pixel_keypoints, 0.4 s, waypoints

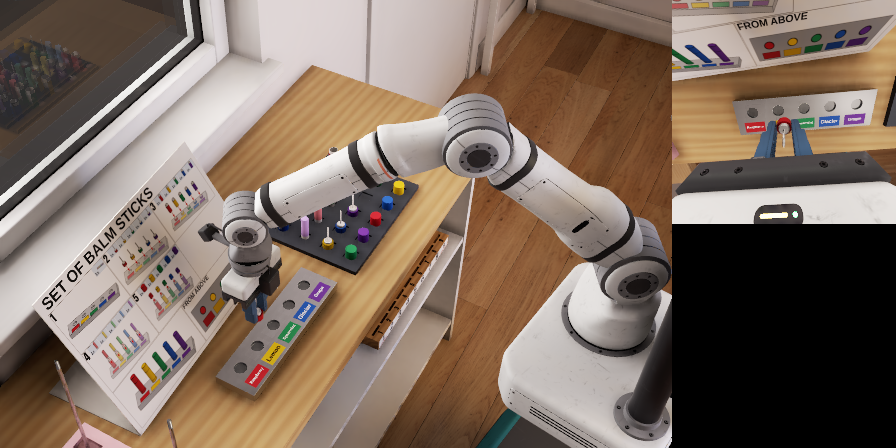R -137 148 1584, 1 69 72, 49 -63 60, 20. Camera 2148, 0 -70 -72

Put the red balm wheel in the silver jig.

R395616492398689496405676488
